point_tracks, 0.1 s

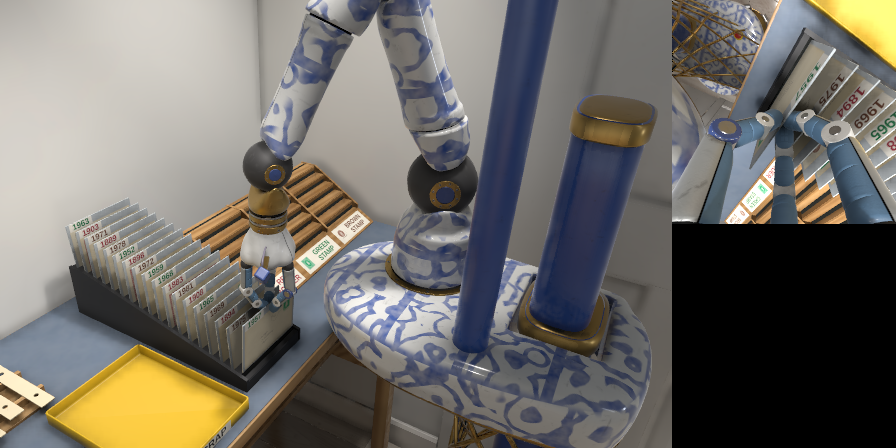R -115 133 956, -5 87 48, -87 -28 41, 0, tips 0 -10 147, 6 4 146, -6 4 146. Base. Camera 704, 3 -88 -47
0: (267.3, 240.6, 0.898)
1: (272.4, 303.1, 0.952)
2: (262.7, 299.1, 0.960)
3: (0.000, -0.010, 0.147)
4: (0.006, 0.004, 0.146)
5: (-0.006, 0.004, 0.146)
base: (0.000, 0.000, 0.000)

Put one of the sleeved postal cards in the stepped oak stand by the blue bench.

0: (274.0, 212.2, 0.892)
1: (279.3, 276.7, 0.946)
2: (269.6, 273.0, 0.955)
3: (0.000, 0.000, 0.142)
4: (-0.005, -0.003, 0.140)
5: (0.004, -0.002, 0.139)
